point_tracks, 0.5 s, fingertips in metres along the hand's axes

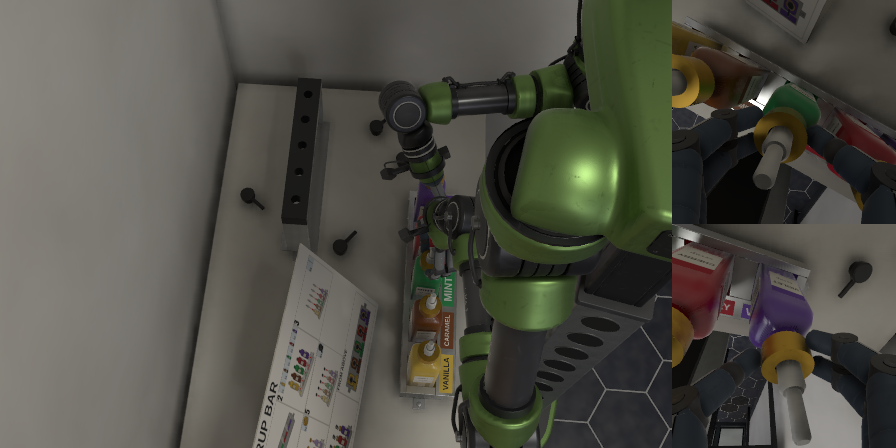R 192 -88 1532, 24 23 94, -33 -89 30, 35, tips 0 -26 146, 12 25 147, -12 26 147. L 177 66 1461, -9 58 81, -31 -79 53, 32, tips 0 25 144, 12 -24 146, -12 -24 146. Base. Camera 1548, -1 -41 -91
0: (424.2, 159.7, 1.419)
1: (437.5, 190.7, 1.523)
2: (427.3, 166.3, 1.540)
3 thumb: (0.000, -0.026, 0.146)
4 index: (0.012, 0.025, 0.147)
5 middle: (-0.012, 0.026, 0.147)
10: (442.3, 220.8, 1.363)
11: (424.3, 246.8, 1.475)
12: (434.5, 269.4, 1.447)
13 thumb: (0.000, 0.025, 0.144)
14 index: (0.012, -0.024, 0.146)
15 middle: (-0.012, -0.024, 0.146)
base: (0.000, 0.000, 0.000)

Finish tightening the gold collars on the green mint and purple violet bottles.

0: (418.9, 151.8, 1.426)
1: (430.2, 186.6, 1.527)
2: (432.9, 169.9, 1.538)
3 thumb: (0.000, -0.015, 0.141)
4 index: (0.012, 0.017, 0.144)
5 middle: (-0.012, 0.016, 0.144)
10: (429.1, 221.2, 1.364)
11: (414.3, 254.0, 1.470)
12: (442.6, 264.2, 1.451)
13 thumb: (0.000, 0.027, 0.144)
14 index: (0.012, -0.027, 0.146)
15 middle: (-0.012, -0.027, 0.146)
